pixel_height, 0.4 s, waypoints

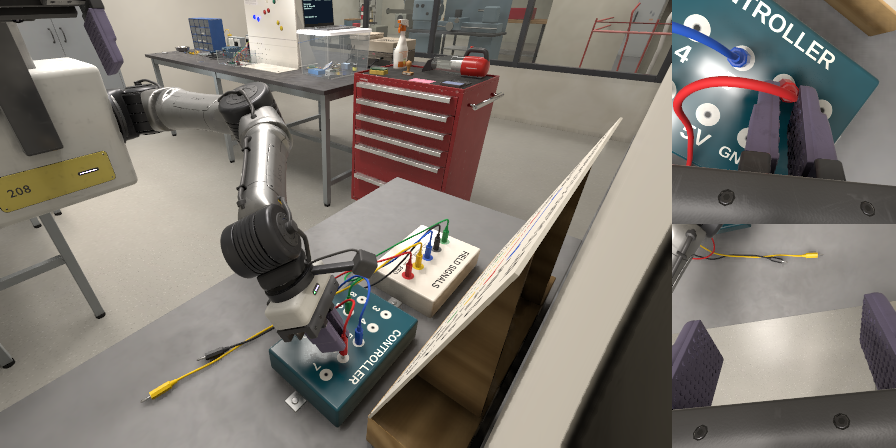R -272 52 356, 31 91 -28, -67 0 -74, 94. L -7 397 312, 48 87 -14, -29 1 -96, 10. Camera 481, 0 55 83, 100 0 0

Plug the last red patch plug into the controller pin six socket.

R050063429 L331341073500500500490
